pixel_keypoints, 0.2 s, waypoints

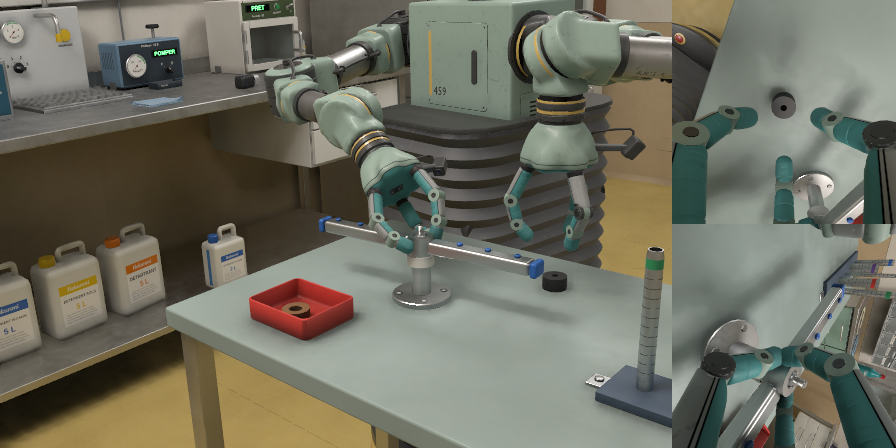R 125 18 1010, 43 74 -51, -23 -45 -86, 18, tips 0 -8 143, 5 0 143, -33 20 146. L 293 10 1007, 5 95 31, 27 29 -92, 56, tips 0 36 146, 31 -18 146, -31 -18 147. Camera 421, -5 -95 -31

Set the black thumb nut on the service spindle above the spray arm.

R550424500593525495591512506t500500499i499501499m504497499 L720386502731529506704506498t500495499i493504498m507504498
